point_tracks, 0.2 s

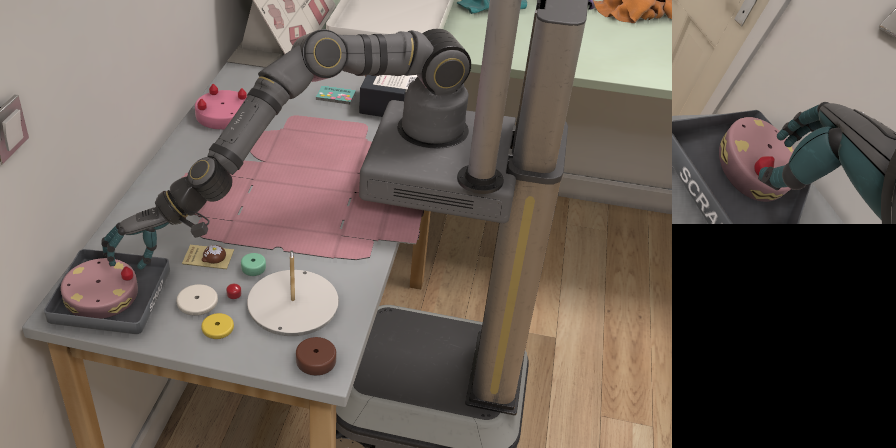R -380 68 1580, -32 85 41, -92 -17 -36, 39, tips 13 14 105, 17 65 105, 3 66 105. Base. Camera 1120, 1 -78 -62
0: (141.5, 203.7, 1.531)
1: (142.4, 263.1, 1.591)
2: (109.9, 258.0, 1.570)
3: (0.013, 0.014, 0.105)
4: (0.017, 0.065, 0.105)
5: (0.003, 0.066, 0.105)
base: (0.000, 0.000, 0.000)

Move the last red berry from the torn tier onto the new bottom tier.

0: (131.6, 198.1, 1.531)
1: (141.3, 260.1, 1.583)
2: (110.7, 257.4, 1.572)
3: (0.013, 0.016, 0.104)
4: (0.017, 0.063, 0.105)
5: (0.003, 0.063, 0.105)
